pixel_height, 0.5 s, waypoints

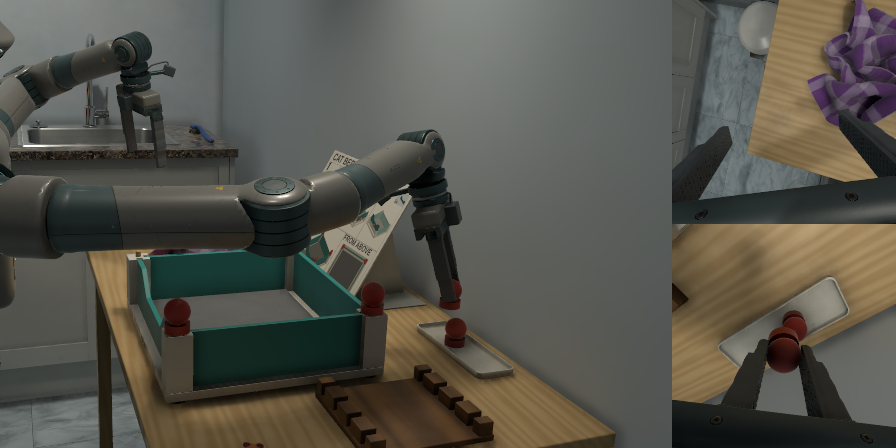R 231 449 1322, 29 96 -2, 32 -8 94, 37. L -447 326 1874, 6 97 24, 68 13 -72, 128. Base. Camera 565, 1 25 97, 100 -5 0

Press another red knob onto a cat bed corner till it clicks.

R356241157500470501463 L145153238500500500500 B500500500
